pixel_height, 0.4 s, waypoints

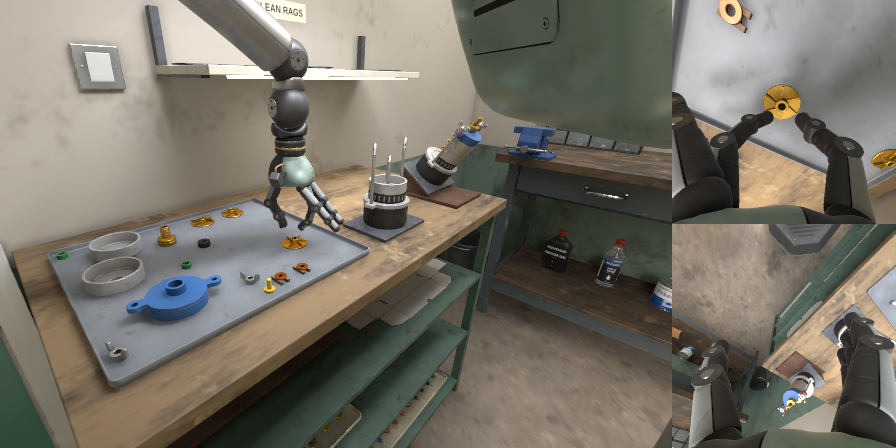R 393 -19 608, 0 100 0, -100 0 -2, 126, tips 0 -75 145, 23 74 147, 0 74 147, -23 74 147. L -89 287 660, -1 100 -1, -96 0 28, 24, tips 0 22 145, 23 -103 129, 0 -20 146, -23 -99 132. Base. Camera 343, 1 40 92, 100 -2 0

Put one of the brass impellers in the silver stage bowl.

R574067362500500500500 L293221056500500500499t500500500i500500500m500499500r500496497 B500500500
